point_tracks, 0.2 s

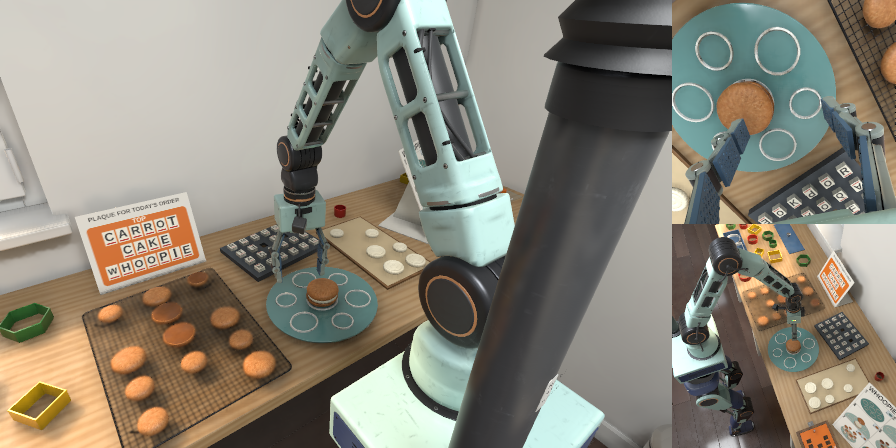R -81 103 886, -4 86 51, -94 14 -31, 84. Base. Camera 647, 3 -86 -50
0: (298.7, 223.2, 0.825)
1: (321.1, 265.0, 0.902)
2: (276.0, 273.0, 0.871)
base: (0.000, 0.000, 0.000)

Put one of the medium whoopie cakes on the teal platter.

0: (272.9, 222.4, 0.810)
1: (297.5, 264.4, 0.890)
2: (251.4, 273.9, 0.854)
